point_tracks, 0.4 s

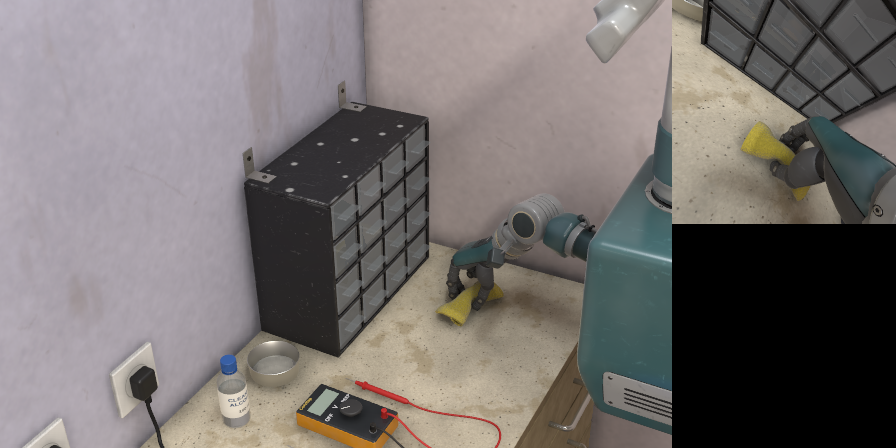R 242 134 1676, 5 85 53, -81 -28 52, 20, tips 21 35 124, 24 74 128, 4 66 126, -9 38 58, -21 38 55. Camera 1025, -5 -85 -53
0: (472.8, 241.9, 1.612)
1: (481.1, 301.9, 1.666)
2: (461.3, 294.7, 1.687)
3: (0.021, 0.035, 0.124)
4: (0.024, 0.074, 0.128)
5: (0.004, 0.066, 0.126)
6: (-0.009, 0.038, 0.058)
7: (-0.021, 0.038, 0.055)

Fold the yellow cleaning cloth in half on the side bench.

0: (473.4, 239.1, 1.609)
1: (481.6, 299.2, 1.662)
2: (463.0, 292.6, 1.682)
3: (0.021, 0.035, 0.125)
4: (0.024, 0.071, 0.128)
5: (0.004, 0.063, 0.125)
6: (-0.010, 0.038, 0.058)
7: (-0.020, 0.038, 0.055)
